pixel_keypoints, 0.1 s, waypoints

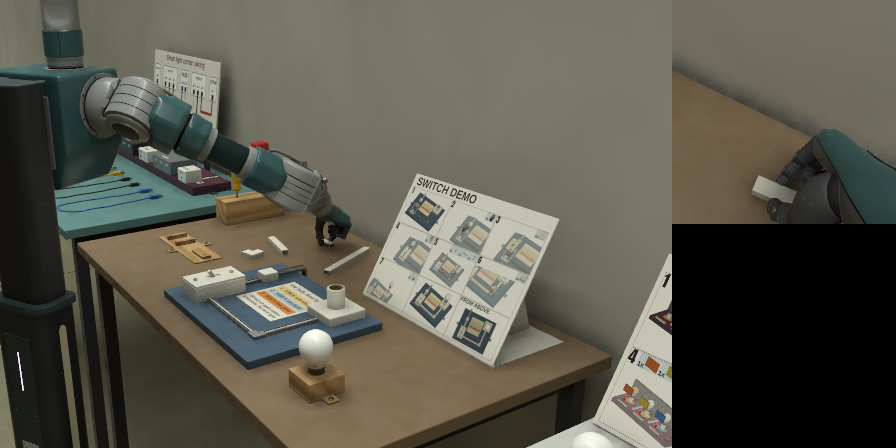R -24 43 2117, -19 82 54, 81 -19 56, 6, tips 15 31 124, 16 59 126, 6 44 69, -10 40 61, -21 40 55. Base. Camera 688, -1 -95 -31

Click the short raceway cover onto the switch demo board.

R486448490480513482485510481t502510498i502489496m500500495r500501496l500500497 B500500500
